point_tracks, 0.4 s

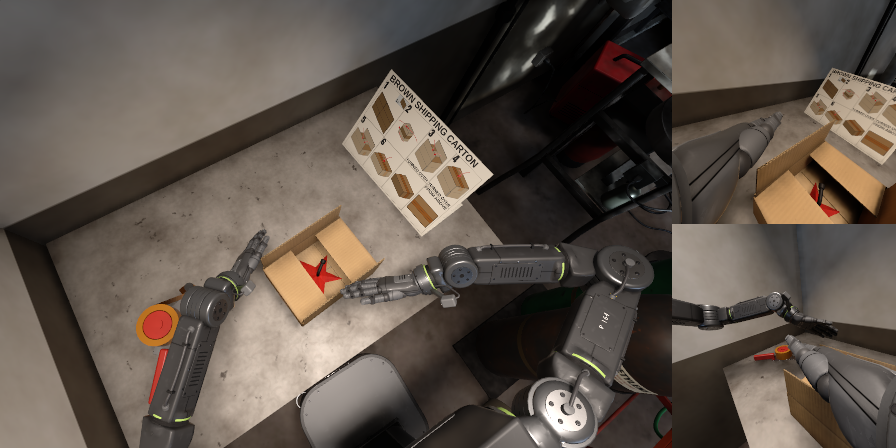R 90 200 770, -39 86 34, -91 -41 0, 25, tips 47 87 62, 22 121 82, 3 129 86, -15 121 82, -34 104 71. L -146 97 836, 67 17 72, 26 86 -44, 25, tips 47 -87 63, 22 -121 81, 3 -128 86, -15 -122 82, -34 -103 72. Base. Camera 1821, 8 -34 -94
0: (401.1, 270.2, 0.730)
1: (385.5, 319.2, 0.770)
2: (366.8, 310.7, 0.770)
3: (0.047, 0.087, 0.062)
4: (0.022, 0.121, 0.082)
5: (0.003, 0.129, 0.086)
6: (-0.015, 0.121, 0.082)
7: (-0.034, 0.104, 0.071)
10: (227.9, 259.0, 0.749)
11: (274.7, 272.7, 0.826)
12: (271.3, 255.3, 0.846)
13: (0.047, -0.087, 0.063)
14: (0.022, -0.121, 0.081)
15: (0.003, -0.128, 0.086)
16: (-0.015, -0.122, 0.082)
17: (-0.034, -0.103, 0.072)
base: (0.000, 0.000, 0.000)

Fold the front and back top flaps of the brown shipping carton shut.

0: (391.1, 285.7, 0.753)
1: (381.0, 320.8, 0.828)
2: (362.8, 316.1, 0.823)
3: (0.047, 0.088, 0.062)
4: (0.023, 0.121, 0.081)
5: (0.003, 0.129, 0.085)
10: (234.1, 248.6, 0.764)
11: (269.7, 274.9, 0.844)
12: (270.6, 257.5, 0.866)
13: (0.047, -0.087, 0.062)
14: (0.022, -0.120, 0.082)
17: (-0.033, -0.103, 0.072)
base: (0.000, 0.000, -0.001)
